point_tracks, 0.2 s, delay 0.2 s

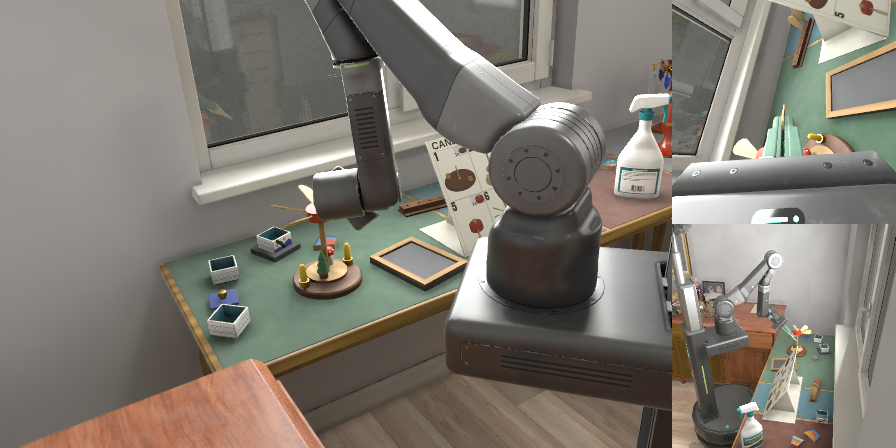R 41 -45 1153, 17 0 99, 60 79 -11, 2. Base. Camera 645, -9 -90 -43
0: (346.5, 197.0, 1.035)
1: (352.6, 195.2, 1.154)
2: (359.4, 204.1, 1.152)
base: (0.000, 0.000, 0.000)

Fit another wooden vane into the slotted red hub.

0: (355.5, 225.6, 0.978)
1: (344.8, 211.9, 1.095)
2: (352.4, 219.6, 1.098)
